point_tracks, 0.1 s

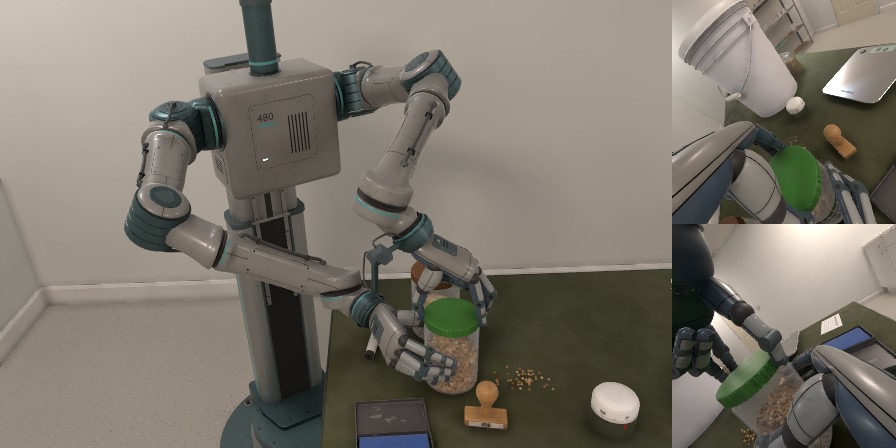R 180 197 951, 97 24 -5, -16 47 -87, 79, tips 15 -2 122, 21 92 122, 4 92 123, -12 90 119, -27 86 105. L 184 140 922, 8 88 47, -98 -2 22, 78, tips 16 2 122, 24 -91 122, 6 -90 123, -8 -29 64, -17 -31 56. Camera 1460, -8 -88 -47
0: (374.6, 326.9, 0.957)
1: (447.2, 326.6, 0.994)
2: (447.3, 366.5, 0.908)
3: (0.015, -0.002, 0.122)
4: (0.021, 0.092, 0.122)
5: (0.004, 0.092, 0.123)
6: (-0.012, 0.090, 0.119)
7: (-0.027, 0.086, 0.105)
10: (453.7, 246.8, 0.865)
11: (421.3, 311.2, 0.933)
12: (485.3, 314.7, 0.911)
13: (0.016, 0.002, 0.122)
14: (0.024, -0.091, 0.122)
15: (0.006, -0.090, 0.123)
16: (-0.008, -0.029, 0.064)
17: (-0.017, -0.031, 0.056)

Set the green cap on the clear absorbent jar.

0: (374.8, 327.6, 0.956)
1: (447.3, 330.0, 0.987)
2: (447.6, 363.9, 0.914)
3: (0.015, 0.033, 0.119)
4: (0.021, 0.070, 0.122)
5: (0.004, 0.086, 0.123)
6: (-0.012, 0.083, 0.119)
10: (454.0, 250.1, 0.867)
11: (428.6, 308.3, 0.945)
12: (477.8, 323.8, 0.902)
13: (0.017, -0.034, 0.119)
14: (0.022, -0.070, 0.123)
15: (0.006, -0.076, 0.121)
16: (-0.008, -0.029, 0.063)
17: (-0.016, -0.031, 0.057)
